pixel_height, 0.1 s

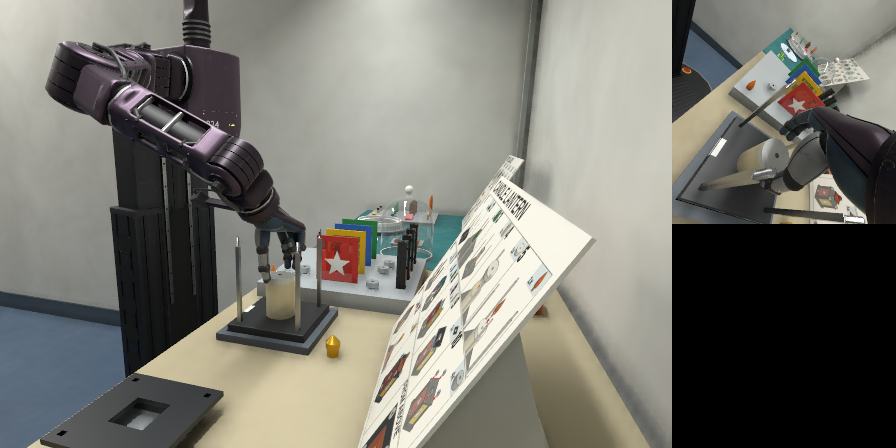R -89 215 674, 9 100 -1, 45 -3 89, 58, tips 13 4 104, 20 75 105, 5 75 105, -9 34 52, -18 33 48. Base. Camera 287, 0 20 98, 100 -2 0

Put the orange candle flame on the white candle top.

R279243114501504501499t500500500i500500500m500501500r500500502l500499501 B500500500
